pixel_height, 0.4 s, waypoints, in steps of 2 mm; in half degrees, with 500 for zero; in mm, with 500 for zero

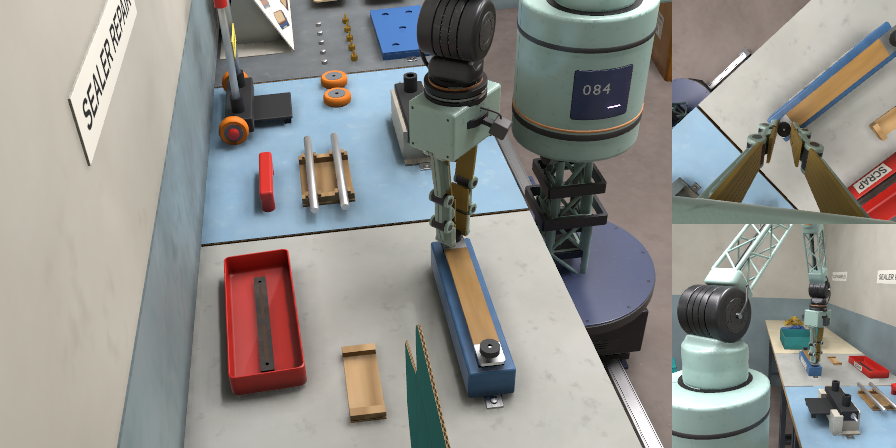R 128 790 1043, 0 100 1, -68 0 -73, 25. Camera 1684, -5 59 80, 100 8 0

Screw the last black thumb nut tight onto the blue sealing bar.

R452225447499578500489
